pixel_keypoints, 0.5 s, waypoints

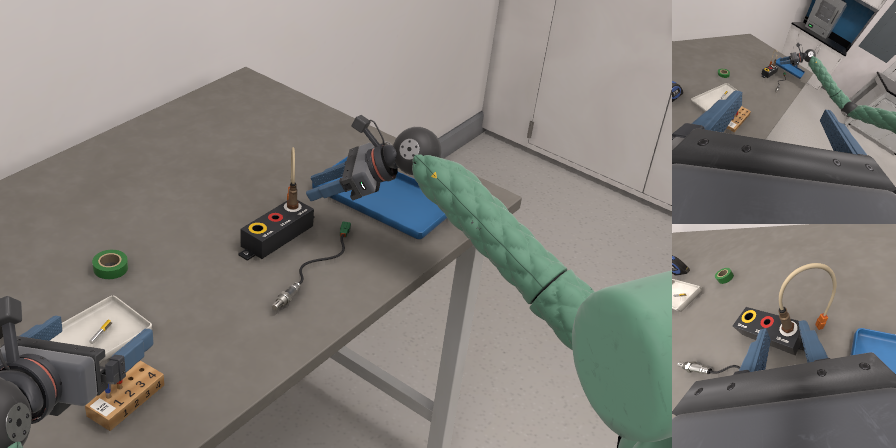R -37 -70 1863, -88 29 37, 15 -58 80, 42. L -275 127 1145, 31 -31 90, 95 9 -30, 110. Camera 2000, 5 -80 -59

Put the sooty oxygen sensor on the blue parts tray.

R513425510454468510460441510 L202731500313673500215652500
